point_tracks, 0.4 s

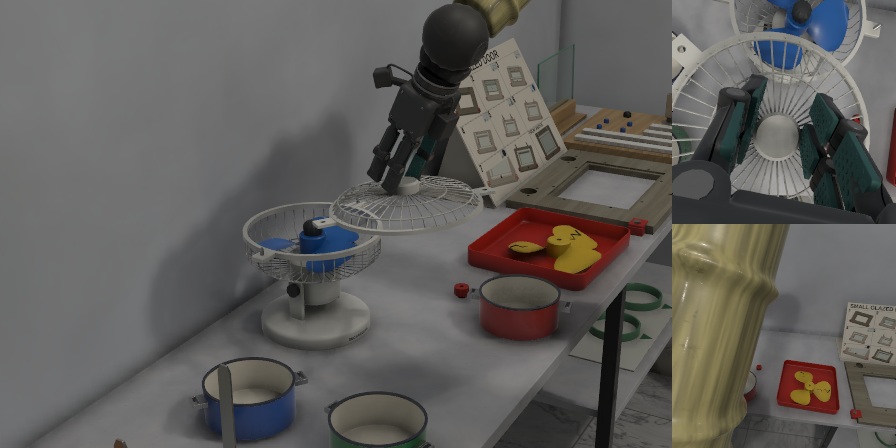R 87 -78 1527, -30 72 62, 67 -31 68, 40. Camera 822, -2 -92 -38
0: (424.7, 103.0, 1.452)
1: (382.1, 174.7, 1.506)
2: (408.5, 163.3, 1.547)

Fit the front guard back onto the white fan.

0: (377.0, 86.5, 1.527)
1: (336.6, 158.2, 1.564)
2: (348.0, 147.9, 1.608)
